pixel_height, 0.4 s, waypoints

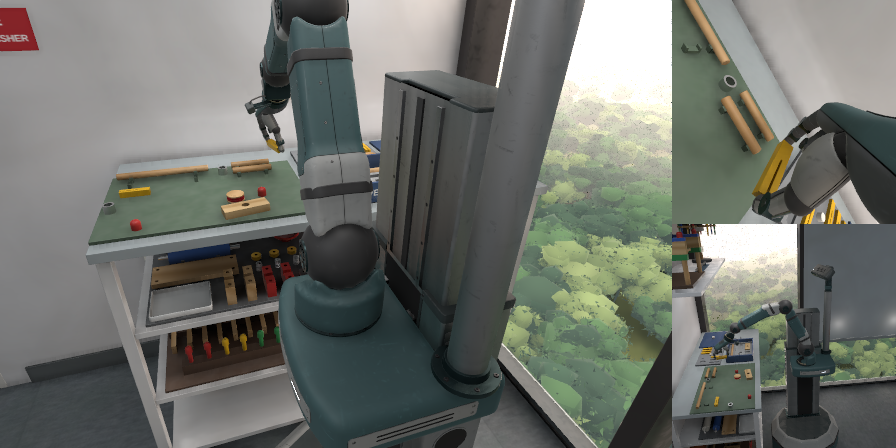R -165 348 1069, 17 98 11, -52 0 85, 46, tips 14 6 124, 15 88 125, 7 45 63. Base. Camera 460, 0 49 87, 100 -1 0

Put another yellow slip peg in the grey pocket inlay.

R306137101500521501485t500508500i500492500m500500500 B500500500
